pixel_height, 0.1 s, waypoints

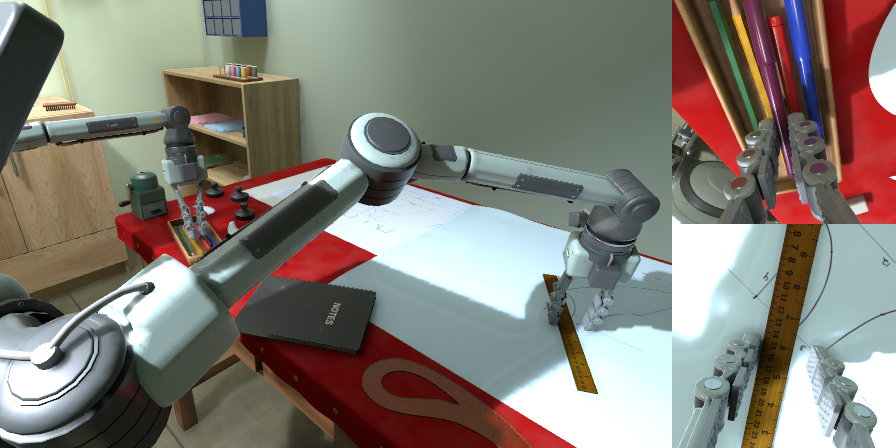R 396 443 577, 7 97 24, 97 0 -26, 42. L -311 427 861, 10 98 -16, 86 0 50, 9. Camera 466, 0 43 90, 100 -1 0

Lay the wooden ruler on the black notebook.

R571316020500499501480 L195228039500499500511
